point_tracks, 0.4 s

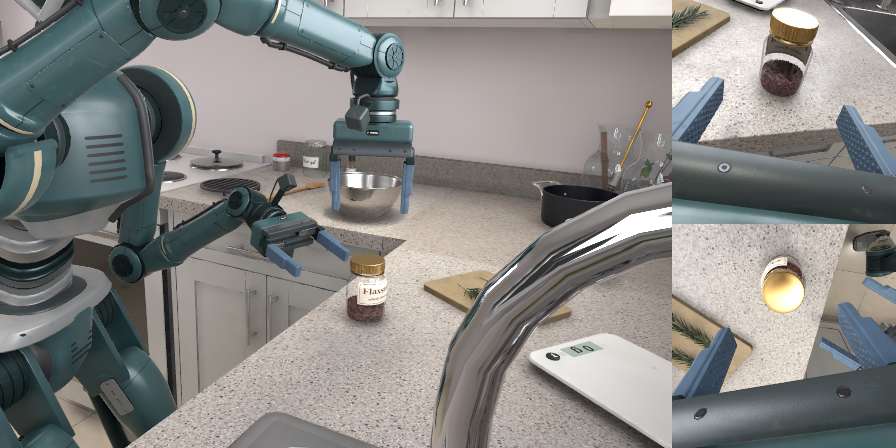R 51 -31 827, -3 96 28, -99 -5 9, 90. L -28 61 932, 67 46 -58, -71 18 -68, 100. Camera 384, 4 -96 -28
0: (372.7, 120.2, 0.793)
1: (406.5, 203.7, 0.822)
2: (332.1, 200.1, 0.832)
10: (274.7, 225.9, 1.001)
11: (290.8, 267.9, 0.891)
12: (343.5, 251.5, 0.973)

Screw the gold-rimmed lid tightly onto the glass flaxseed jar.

done
